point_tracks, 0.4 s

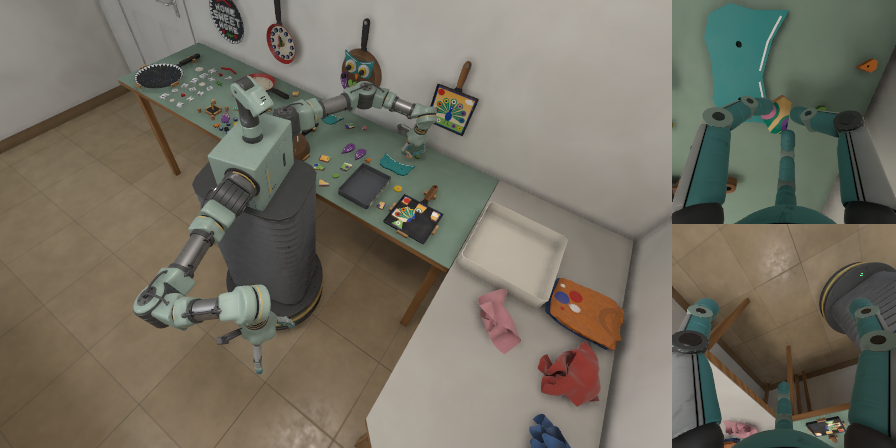R -198 315 906, -5 59 80, 2 -80 60, 142, tips 0 -82 147, 71 41 147, -71 41 147. L 358 -352 1594, -10 43 90, -3 -90 43, 29, tips 0 16 143, 24 -8 146, -24 -8 146. Base. Camera 1128, 5 -60 -80
0: (257.0, 321.8, 0.810)
1: (258.3, 368.6, 0.858)
2: (267.4, 309.0, 0.955)
3: (0.000, -0.082, 0.147)
4: (0.071, 0.041, 0.147)
5: (-0.071, 0.041, 0.147)
10: (417.0, 133.7, 1.486)
11: (408.3, 146.4, 1.604)
12: (409.6, 154.5, 1.583)
13: (0.000, 0.016, 0.143)
14: (0.024, -0.008, 0.146)
15: (-0.024, -0.008, 0.146)
base: (0.000, 0.000, 0.000)

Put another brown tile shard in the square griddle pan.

0: (257.0, 321.9, 0.810)
1: (258.3, 368.6, 0.858)
2: (267.5, 309.0, 0.955)
10: (421.5, 152.2, 1.410)
11: (417.4, 167.8, 1.521)
12: (414.2, 172.7, 1.507)
13: (0.000, 0.016, 0.142)
14: (0.010, -0.006, 0.140)
15: (-0.010, -0.006, 0.140)
